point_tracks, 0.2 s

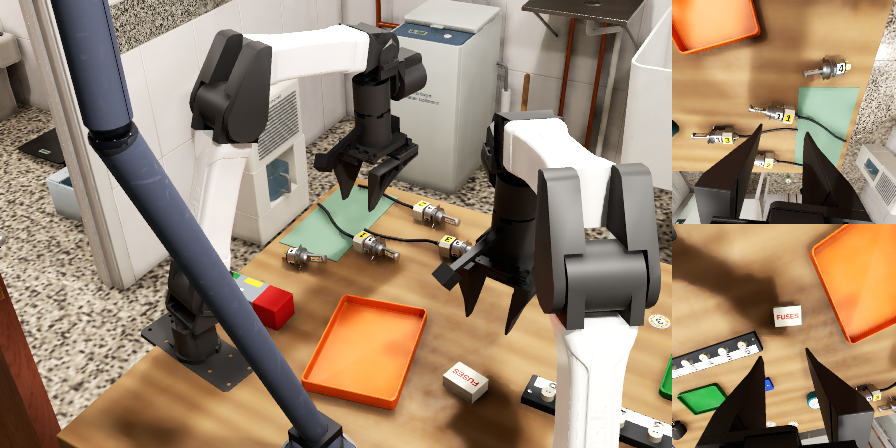R 198 120 972, 3 82 57, -78 -34 53, 54. L 36 -41 1214, 7 82 57, -73 -35 59, 54. Camera 779, -5 -82 -57
0: (496.3, 241.0, 0.904)
1: (513.7, 327.7, 0.952)
2: (463.0, 304.7, 0.991)
10: (352.9, 131.8, 1.145)
11: (340.3, 190.1, 1.236)
12: (374.3, 205.3, 1.192)

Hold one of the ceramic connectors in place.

0: (495.0, 238.0, 0.907)
1: (512.1, 318.2, 0.967)
2: (460.1, 296.6, 1.000)
10: (350.2, 135.3, 1.150)
11: (342.1, 192.7, 1.242)
12: (372.6, 209.0, 1.193)
